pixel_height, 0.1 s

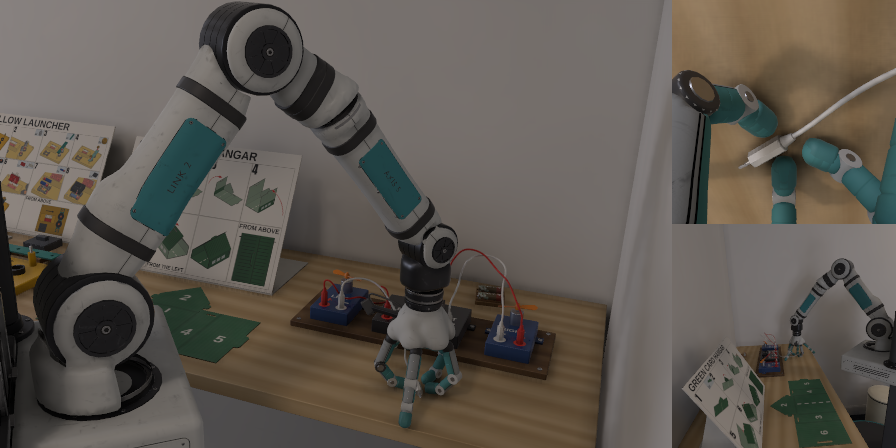R 147 618 984, 0 100 0, 100 0 5, 26, tips 0 -21 133, 112 -36 130, 13 17 133, -13 17 132, -113 -37 129. Base. Camera 617, 1 33 94, 100 -3 0

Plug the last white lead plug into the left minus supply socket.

R416387000500500500498t500502500i501500499m499499500r501499500l501500500 B500500500
